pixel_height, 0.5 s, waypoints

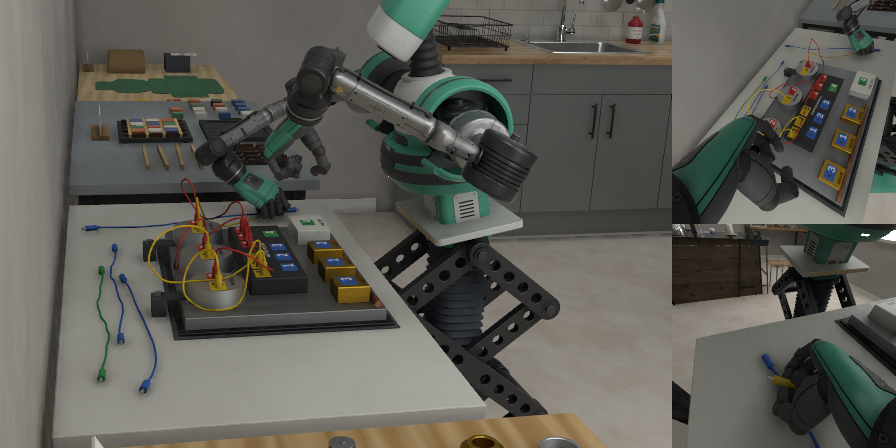R -121 682 2326, 24 85 46, 88 1 -47, 1, tips 17 34 106, 19 56 108, 7 44 66, -9 40 59, -21 39 53. L -32 418 1644, 38 90 23, 86 -25 -44, 12, tips 18 -28 106, 17 -66 108, 7 -43 74, -10 -41 66, -22 -39 60. Base. Camera 680, 1 29 96, 100 -4 0

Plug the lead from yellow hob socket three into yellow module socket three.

R274176096485504507499t501505498i501495497m500501498r499502498l500501499 L306178261500500500501t500500500i500500500m500500500r500500499l500500500
